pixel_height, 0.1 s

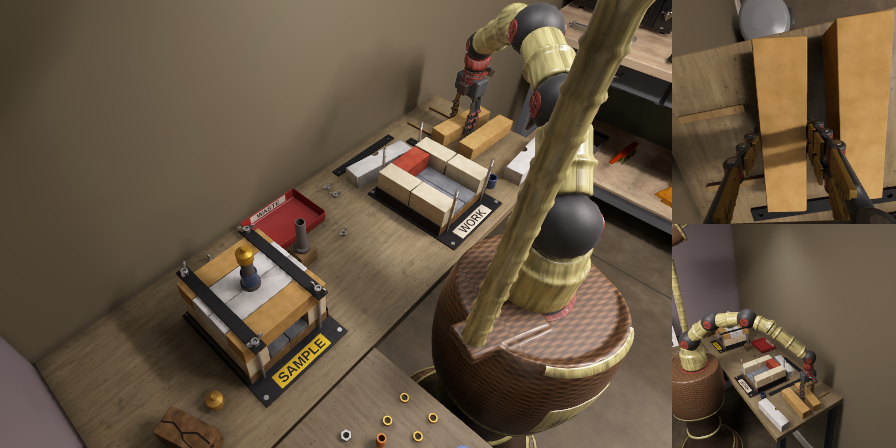R 433 943 1326, -1 100 0, 60 1 -80, 56. Base. Camera 981, 0 74 67, 100 0 0

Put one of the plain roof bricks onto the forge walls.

R462115065500500500488 B500500500
